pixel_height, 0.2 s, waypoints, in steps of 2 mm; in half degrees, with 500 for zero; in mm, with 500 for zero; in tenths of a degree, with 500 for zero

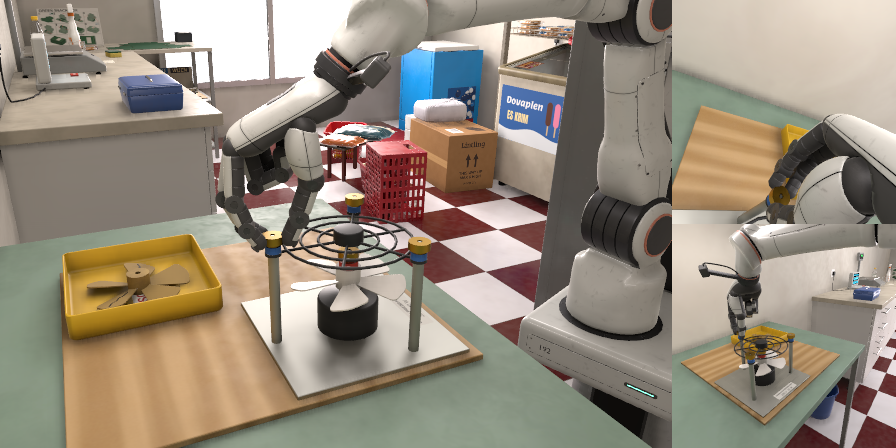R -75 280 671, 1 100 -1, -100 1 4, 15, tips 20 48 176, 34 84 177, 8 86 178, -14 60 80, -31 59 72. Base. Camera 1272, 0 37 93, 100 0 0

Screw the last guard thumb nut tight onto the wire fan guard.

R272231496501538500485t505528490i497487496m500484493r500500500l501500501 B500500500
